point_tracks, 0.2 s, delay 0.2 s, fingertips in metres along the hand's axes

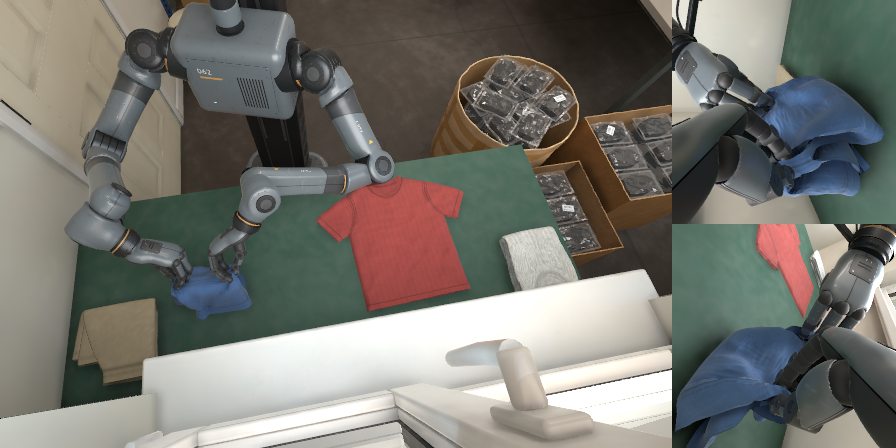R -388 129 843, 5 77 64, 99 -12 7, 0, tips 17 38 123, 24 54 125, 6 55 125, -13 48 122. L -253 117 847, 8 89 44, 99 -13 6, 0, tips 17 -46 121, 25 -59 125, 6 -57 125, -13 -52 121. Base. Camera 974, 1 -38 -93
0: (158.6, 239.5, 0.767)
1: (172.9, 276.1, 0.842)
2: (181.2, 275.0, 0.844)
3 thumb: (0.017, 0.038, 0.123)
4 index: (0.024, 0.054, 0.125)
5 middle: (0.006, 0.055, 0.125)
6 ring: (-0.013, 0.048, 0.122)
10: (221.4, 227.2, 0.794)
11: (236.6, 270.0, 0.847)
12: (228.4, 271.1, 0.846)
13 thumb: (0.017, -0.046, 0.121)
14 index: (0.025, -0.059, 0.125)
15 middle: (0.006, -0.057, 0.125)
16 ring: (-0.013, -0.052, 0.121)
base: (0.000, 0.000, 0.000)

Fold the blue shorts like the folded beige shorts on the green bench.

0: (164.2, 227.4, 0.799)
1: (177.0, 265.1, 0.871)
2: (185.0, 264.0, 0.873)
3 thumb: (0.022, 0.073, 0.105)
4 index: (0.022, 0.032, 0.114)
5 middle: (0.006, 0.042, 0.119)
6 ring: (-0.013, 0.049, 0.121)
10: (223.7, 217.5, 0.822)
11: (238.5, 259.2, 0.876)
12: (230.6, 260.2, 0.875)
13 thumb: (0.021, -0.072, 0.106)
14 index: (0.023, -0.037, 0.115)
15 middle: (0.006, -0.046, 0.119)
